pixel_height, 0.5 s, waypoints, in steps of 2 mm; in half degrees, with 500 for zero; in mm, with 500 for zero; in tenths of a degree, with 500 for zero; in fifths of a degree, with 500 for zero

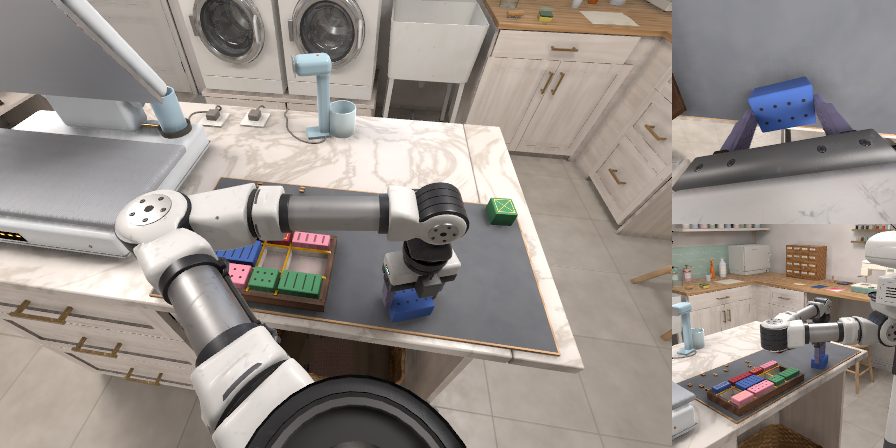R 137 525 284, 1 100 0, 98 -1 20, 77. Base. Head 9 49. Camera 1452, 0 75 66, 100 0 0

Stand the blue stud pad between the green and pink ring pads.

R407279489500503500490 B500500500
